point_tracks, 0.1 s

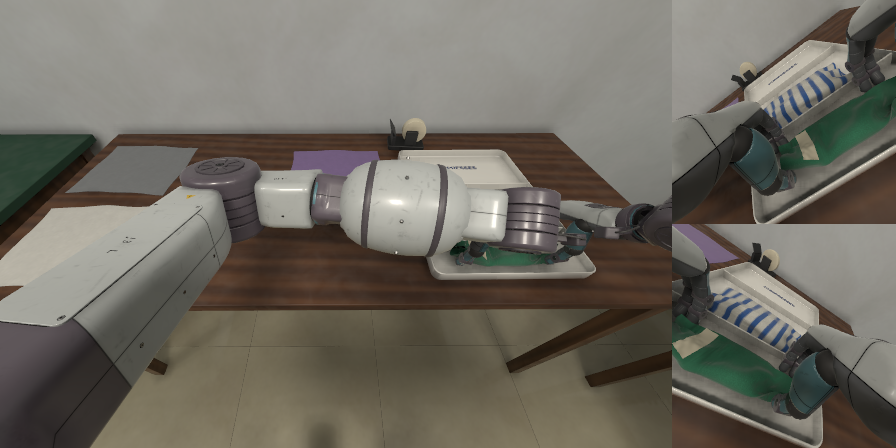R 490 52 603, -1 66 75, 4 -75 66, 42, tips 21 27 153, 30 89 155, 6 89 155. L 287 56 606, 0 66 75, -4 75 -66, 42, tips 21 -27 153, 30 -89 155, 6 -89 155. Base. Head 0 49. Camera 1321, 0 -66 -75
0: (581.6, 209.5, 0.513)
1: (551.0, 256.4, 0.583)
2: (537.9, 235.0, 0.624)
3: (0.021, 0.027, 0.153)
4: (0.030, 0.089, 0.155)
5: (0.006, 0.089, 0.155)
10: (478.9, 211.5, 0.515)
11: (460.9, 257.9, 0.585)
12: (453.8, 236.5, 0.626)
13: (0.021, -0.027, 0.153)
14: (0.030, -0.089, 0.155)
15: (0.006, -0.089, 0.155)
base: (0.000, 0.000, 0.000)
head: (0.003, 0.849)

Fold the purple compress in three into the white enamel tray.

0: (590.9, 204.4, 0.503)
1: (558.6, 252.9, 0.572)
2: (544.7, 231.3, 0.614)
3: (0.021, 0.026, 0.153)
4: (0.030, 0.090, 0.155)
5: (0.006, 0.090, 0.155)
10: (477.6, 206.8, 0.506)
11: (459.5, 255.1, 0.575)
12: (452.2, 232.8, 0.617)
13: (0.021, -0.025, 0.153)
14: (0.030, -0.091, 0.154)
15: (0.006, -0.091, 0.155)
head: (0.004, 0.848)
